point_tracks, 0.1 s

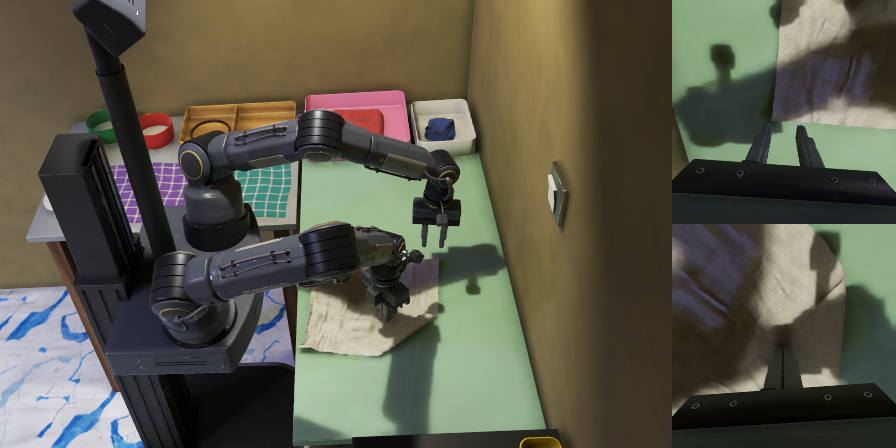R 116 212 1743, 5 73 68, 62 51 -59, 1. L 238 43 1835, 0 75 66, -100 -6 7, 31. Base. Camera 1368, -6 -73 -68
0: (384.6, 279.2, 1.661)
1: (382.1, 311.6, 1.749)
2: (388.0, 316.8, 1.736)
10: (436.4, 202.9, 1.755)
11: (421.6, 239.9, 1.837)
12: (442.5, 241.2, 1.833)
base: (0.000, 0.000, 0.000)

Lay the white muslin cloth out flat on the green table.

0: (384.7, 276.5, 1.653)
1: (382.7, 309.5, 1.740)
2: (388.4, 314.5, 1.728)
10: (436.4, 202.9, 1.756)
11: (421.6, 239.9, 1.837)
12: (442.5, 241.1, 1.833)
